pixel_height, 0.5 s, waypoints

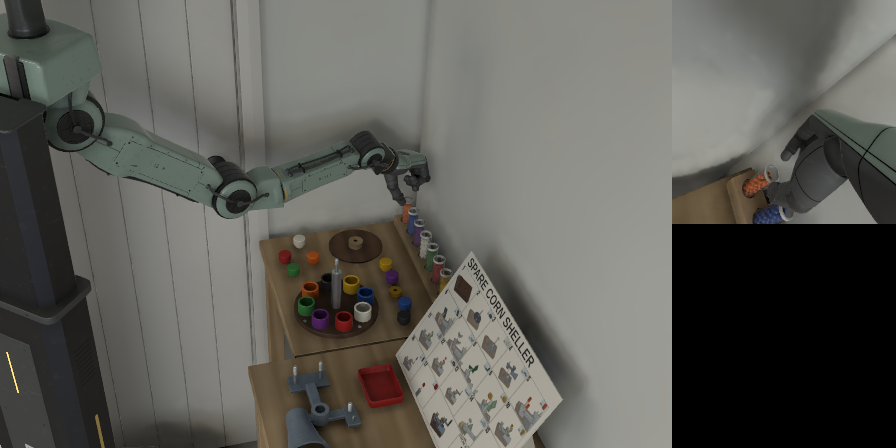R 196 1301 1919, 24 97 7, 62 -21 76, 22, tips 20 27 149, 20 85 150, 8 52 89, -14 49 80. Base. Camera 1415, 1 59 81, 100 -1 0

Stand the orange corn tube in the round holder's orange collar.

R407200085500502500492t500506500i500495500m500500500r500500501 B500500500
